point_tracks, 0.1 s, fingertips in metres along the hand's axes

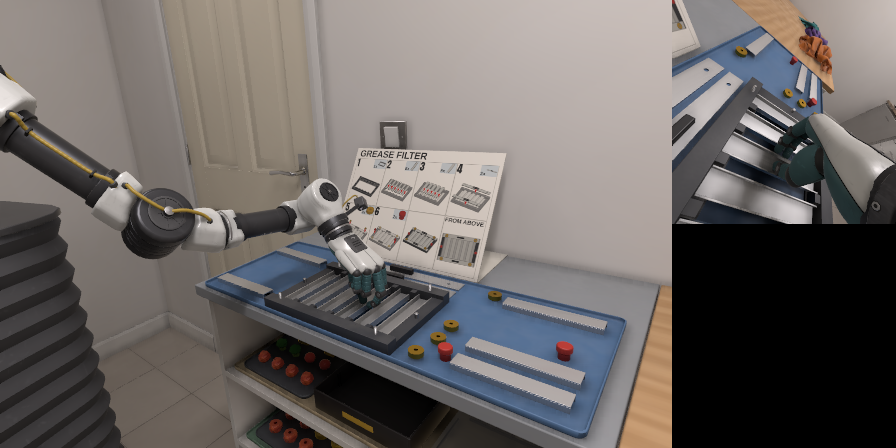R 65 151 858, 7 96 29, 70 16 -70, 10, tips 15 33 124, 24 59 125, 6 58 124, -10 41 62, -22 40 56. Base. Camera 1284, -7 -95 -30
0: (364.3, 242.0, 0.824)
1: (362.0, 296.3, 0.868)
2: (373.2, 300.5, 0.847)
3 thumb: (0.015, 0.033, 0.124)
4 index: (0.024, 0.059, 0.125)
5 middle: (0.006, 0.058, 0.124)
6 ring: (-0.010, 0.041, 0.062)
7 little: (-0.022, 0.040, 0.056)
base: (0.000, 0.000, 0.000)

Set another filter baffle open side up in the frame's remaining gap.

0: (364.0, 241.4, 0.823)
1: (361.3, 295.7, 0.868)
2: (373.3, 300.2, 0.846)
3 thumb: (0.015, 0.034, 0.124)
4 index: (0.024, 0.059, 0.126)
5 middle: (0.006, 0.063, 0.126)
6 ring: (-0.010, 0.041, 0.064)
7 little: (-0.022, 0.040, 0.058)
